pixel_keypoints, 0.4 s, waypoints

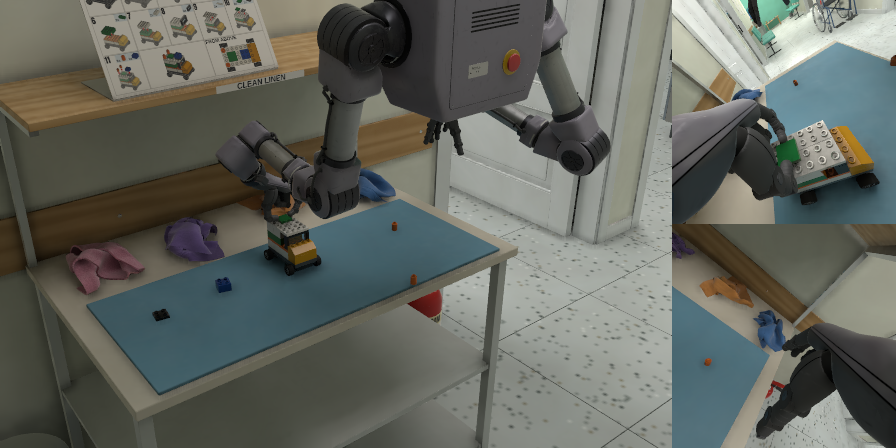R 288 -210 1980, 2 90 44, -60 -34 72, 96, tips 15 -12 123, 26 105 124, 5 106 125, -16 106 122, -40 102 103. L -132 -13 1867, 9 91 40, -72 34 -61, 15, tips 15 -25 108, 23 -65 110, 5 -45 63, -12 -43 56, -28 -40 52. Base. Camera 935, -1 -90 -44

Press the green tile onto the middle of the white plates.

R609316500 L441425500443494503450490498t501495498i500505498m500500500r500500501l500500499 B500500500
